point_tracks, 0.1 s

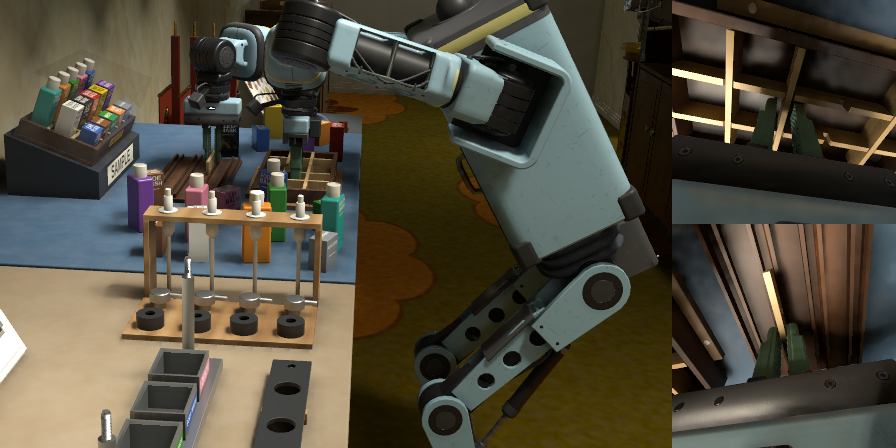R -253 -138 1976, -4 95 32, -100 -5 1, 9. L -78 -96 1871, -4 95 31, 4 -31 95, 18. Base. Camera 525, 4 -95 -31
0: (211.8, 98.1, 1.938)
1: (218.7, 156.2, 1.976)
2: (204.7, 155.5, 1.976)
10: (296.8, 112.7, 1.834)
11: (295.9, 171.0, 1.889)
12: (294.3, 176.1, 1.853)
base: (0.000, 0.000, 0.000)

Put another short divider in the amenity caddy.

0: (211.9, 98.1, 1.938)
1: (216.6, 156.1, 1.976)
2: (206.9, 155.6, 1.976)
10: (296.8, 113.1, 1.834)
11: (296.0, 171.3, 1.890)
12: (294.3, 176.7, 1.852)
